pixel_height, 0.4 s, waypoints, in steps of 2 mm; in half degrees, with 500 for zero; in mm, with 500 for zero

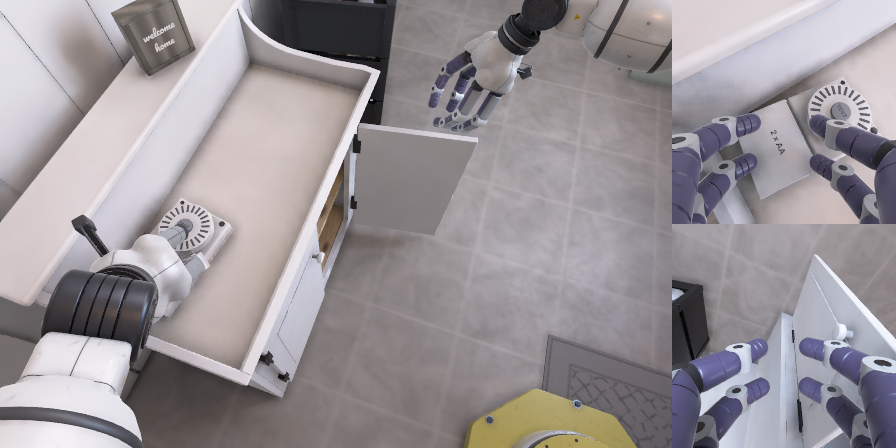R 287 869 767, -40 91 -4, 9 0 -100, 39, tips 29 -32 234, 29 32 234, -29 32 234, -29 -33 234. L -342 696 259, -31 84 46, 82 -2 58, 62, tips 29 45 235, 29 -43 235, -29 -49 235, -29 49 235. Camera 1432, -1 89 45, 100 1 0

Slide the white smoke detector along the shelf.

R446111282500500500501t500500500i500500500m500500500r500500500 L149253380515511506560t500529499i500469499m500475500r500525499
